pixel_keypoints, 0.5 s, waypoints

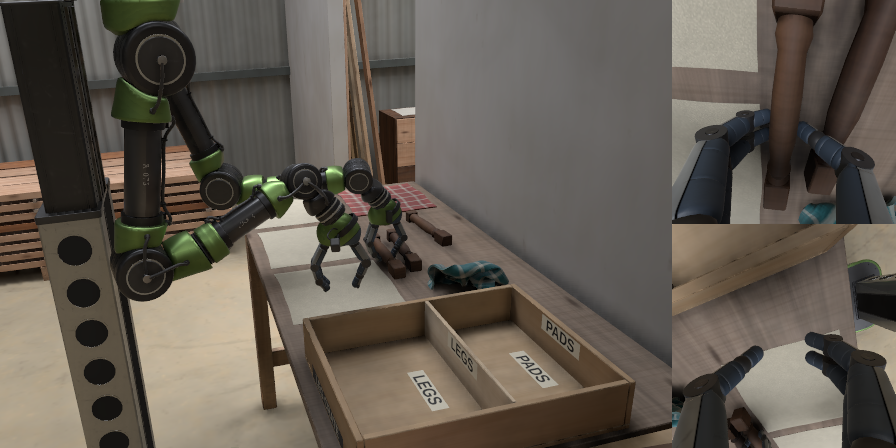R 10 122 1310, 4 94 35, -100 4 2, 46, tips 0 -32 146, 12 31 146, -12 31 146. L 133 79 1665, 4 94 35, 97 -12 21, 24, tips 0 21 144, 12 -21 146, -12 -21 147. Base. Camera 685, -4 -94 -35

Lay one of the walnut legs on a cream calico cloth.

R501505500517583500490585500t500500499i500501500m500501500 L543465489550528489539530491t500486495i500512496m500512496 B500500500
